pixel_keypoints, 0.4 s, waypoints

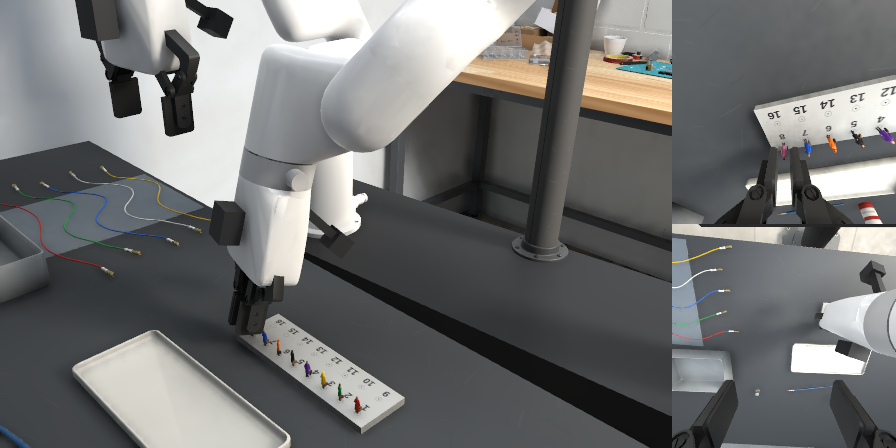R -194 -117 663, 0 90 43, 74 29 -61, 89. L -95 93 692, -22 93 30, 48 38 -79, 13. Camera 426, 0 -90 -43

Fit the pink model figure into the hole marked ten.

R301154500 L434472500417632505408616495
